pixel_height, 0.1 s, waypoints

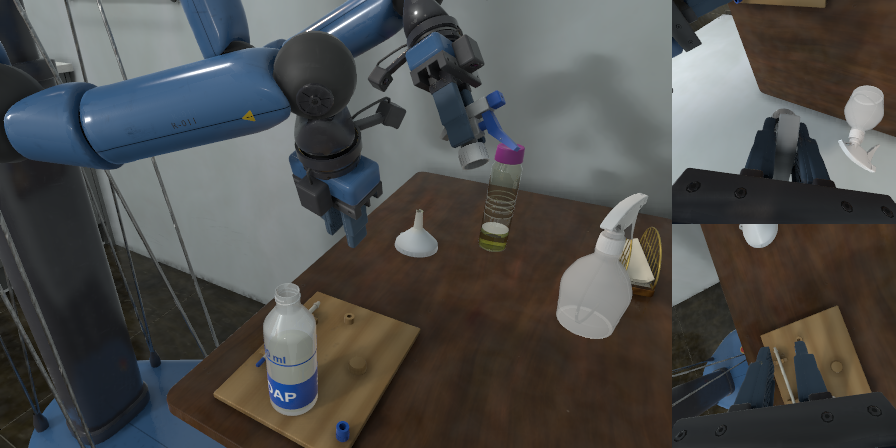R 13 271 497, 14 91 39, 75 16 -64, 26. L 162 159 531, 23 72 -65, 68 36 64, 21. Base. Camera 444, 0 47 88, 100 0 0

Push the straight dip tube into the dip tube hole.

R305282092462482510500 L462141282484478551479 B500500500
